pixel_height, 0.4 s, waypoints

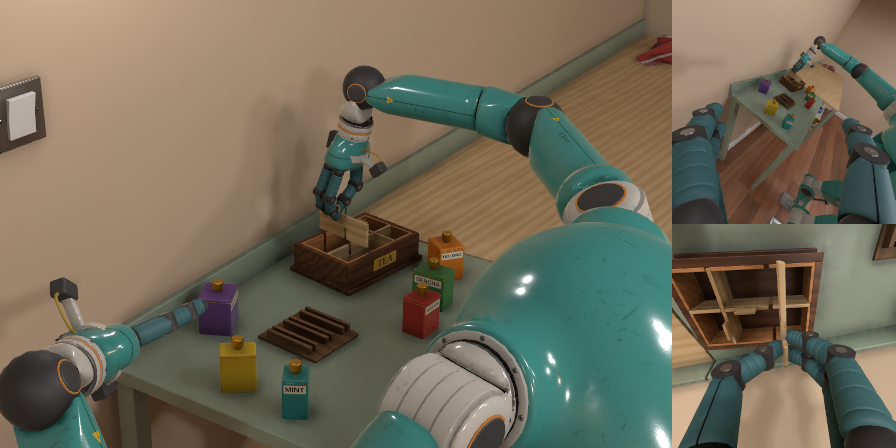R 7 796 1790, -19 98 10, -67 -6 -74, 0, tips 0 -7 144, 12 8 146, -12 8 146. L -214 617 1061, 19 27 94, 92 -38 -8, 126, tips 0 75 145, 12 -74 147, -12 -74 147. Base. Camera 918, 0 42 91, 100 -1 0

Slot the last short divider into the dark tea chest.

R336205120501500501501t500527483i500477488m500476487 L133327301
